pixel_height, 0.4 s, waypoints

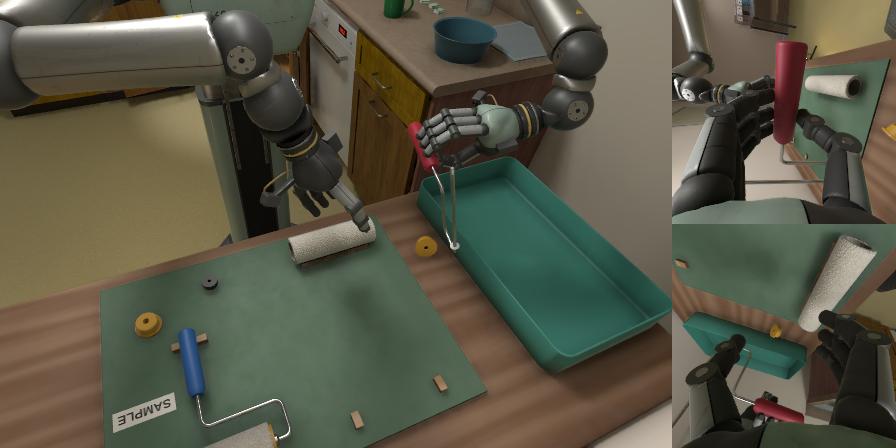R 23 496 482, 41 91 4, -63 25 74, 86, tips 0 -56 146, 23 47 147, 0 48 147, -23 47 147. L 181 435 578, -94 34 -10, 33 94 10, 21, tips 0 22 144, 23 -17 146, 0 -17 146, -23 -17 146. Base. Camera 677, 2 74 67, 100 -3 0

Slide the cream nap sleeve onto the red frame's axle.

R366217139483455514475t500515499i500489500m500489500r500488500 L444122266491499528486t500468484i500517493m500517493r500517493 B500500500
